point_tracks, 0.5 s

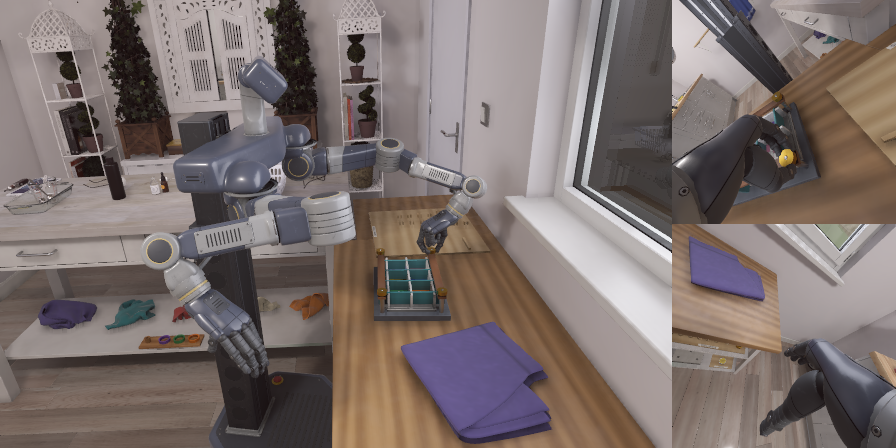R -186 246 853, 6 92 40, 90 13 -42, 96, tips 15 -12 123, 21 106 124, 4 106 125, -13 107 122, -28 104 102. L 305 80 1447, 2 92 39, 100 -5 7, 18, tips 16 -30 124, 24 -64 124, 5 -62 124, -10 -40 61, -21 -41 55. Base. Camera 755, -5 -92 -40
0: (226.2, 299.6, 0.805)
1: (211.6, 346.4, 0.877)
2: (261.6, 361.6, 0.829)
3: (0.015, -0.012, 0.123)
4: (0.021, 0.106, 0.124)
5: (0.004, 0.106, 0.125)
6: (-0.013, 0.107, 0.122)
7: (-0.028, 0.104, 0.102)
10: (433.3, 213.0, 1.401)
11: (436.6, 247.7, 1.448)
12: (424.9, 248.3, 1.446)
13: (0.016, -0.030, 0.124)
14: (0.024, -0.064, 0.124)
15: (0.005, -0.062, 0.124)
16: (-0.010, -0.040, 0.061)
17: (-0.021, -0.041, 0.055)
base: (0.000, 0.000, 0.000)

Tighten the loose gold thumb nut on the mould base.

0: (226.0, 299.6, 0.805)
1: (211.4, 346.5, 0.877)
2: (261.4, 361.6, 0.829)
10: (433.0, 213.1, 1.395)
11: (434.0, 248.4, 1.440)
12: (427.0, 246.9, 1.451)
13: (0.017, -0.057, 0.114)
14: (0.021, -0.050, 0.120)
15: (0.005, -0.052, 0.120)
16: (-0.010, -0.041, 0.057)
17: (-0.021, -0.042, 0.052)
